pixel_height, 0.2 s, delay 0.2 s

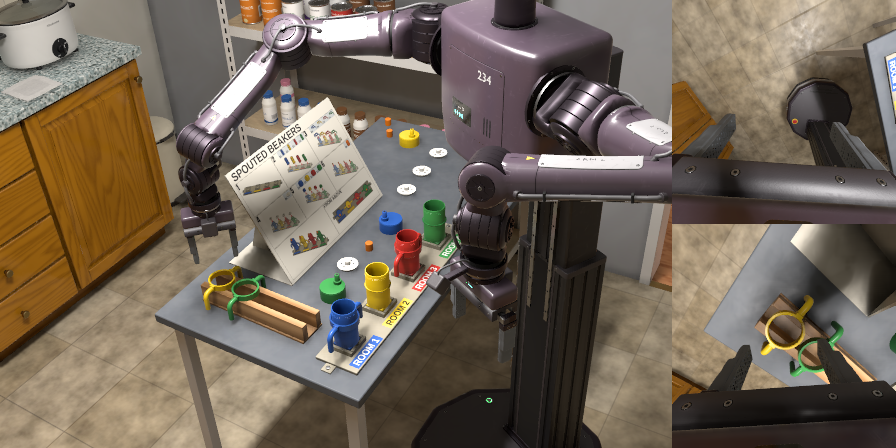R -352 1054 1403, 0 100 0, 98 0 20, 76. L 160 884 929, 0 100 0, -46 0 89, 110. Base. Camera 1183, -5 58 82, 100 8 0

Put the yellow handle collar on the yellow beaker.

R218263101500502500500 L480330299 B500500500
